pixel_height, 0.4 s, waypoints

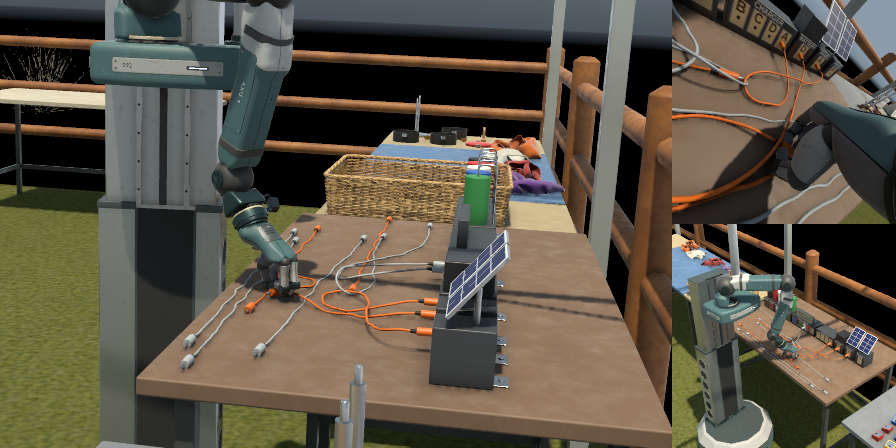R -80 499 1688, 5 100 4, 65 0 -76, 0, tips 18 35 104, 19 56 106, 6 43 71. Base. Camera 498, 1 21 98, 100 -4 0

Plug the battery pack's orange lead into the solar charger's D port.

R278290013500500500500t503522487i504479486m500500495 B500500500
